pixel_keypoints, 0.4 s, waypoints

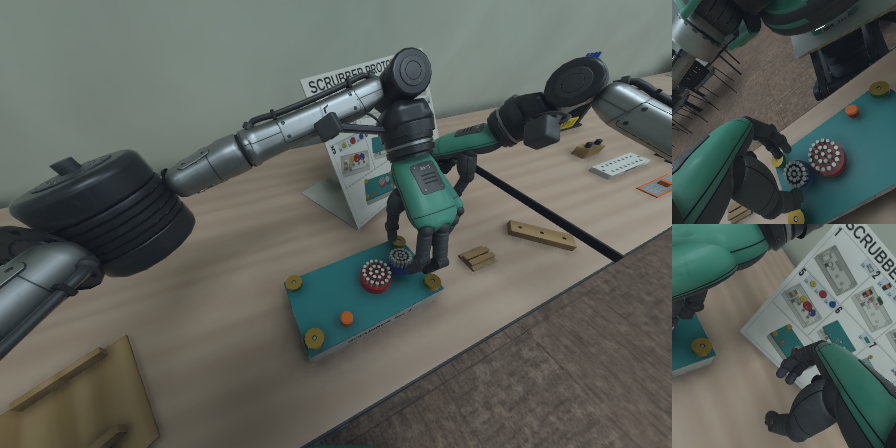R 195 -65 442, 0 69 72, -83 -40 39, 42, tips 15 18 125, 24 75 126, 6 75 125, -10 40 66, -22 39 59. L 105 39 343, 0 69 72, -41 -66 63, 45, tips 15 -17 124, 24 -76 126, 7 -77 125, -10 -40 66, -21 -39 59. Base. Head 0 26. Camera 369, 0 -69 -72

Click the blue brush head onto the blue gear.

R621359499615458497581440502t499500500i500500500m500500500r500500500l500500499 L590440502560525474574549529t500486500i500515500m500515500r500500500l500500500 B501500500
